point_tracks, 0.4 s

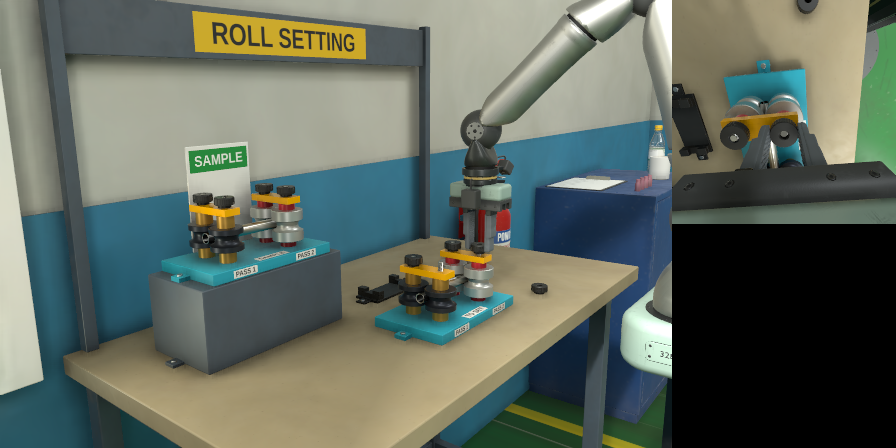R 284 39 1185, 3 98 20, 73 11 -67, 32. Base. Camera 1272, -3 -98 -20
0: (479.2, 182.7, 1.161)
1: (466.7, 241.0, 1.203)
2: (490.1, 244.6, 1.168)
base: (0.000, 0.000, 0.000)

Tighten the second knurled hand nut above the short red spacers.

0: (479.0, 182.7, 1.160)
1: (472.5, 238.9, 1.218)
2: (483.1, 246.9, 1.152)
